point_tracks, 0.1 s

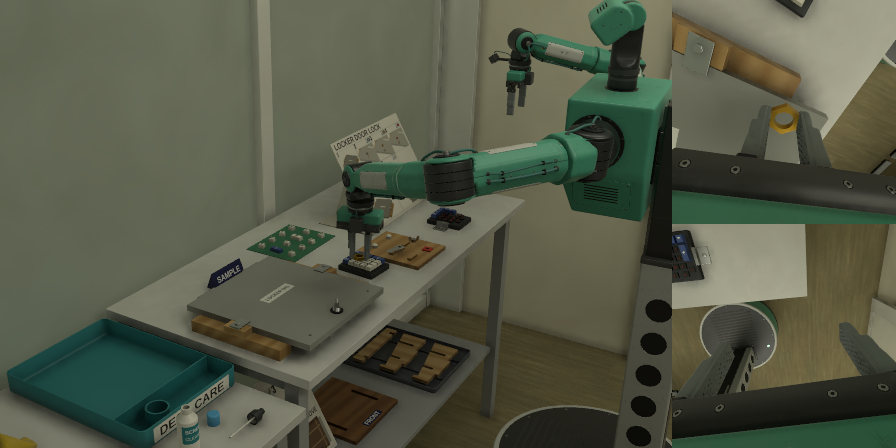R 571 -371 2716, -1 92 38, 46 -33 82, 110. L 60 77 2182, 0 92 39, 96 11 -27, 27. Base. Camera 1887, 0 -92 -38
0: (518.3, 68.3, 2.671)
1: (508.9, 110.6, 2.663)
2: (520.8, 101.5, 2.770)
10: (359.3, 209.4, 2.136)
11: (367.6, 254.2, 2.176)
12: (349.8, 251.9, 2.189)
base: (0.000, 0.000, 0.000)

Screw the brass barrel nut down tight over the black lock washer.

0: (518.2, 68.4, 2.671)
1: (508.8, 110.6, 2.663)
2: (520.7, 101.5, 2.770)
10: (351.1, 217.7, 2.078)
11: (358.2, 262.8, 2.122)
12: (343.2, 262.1, 2.126)
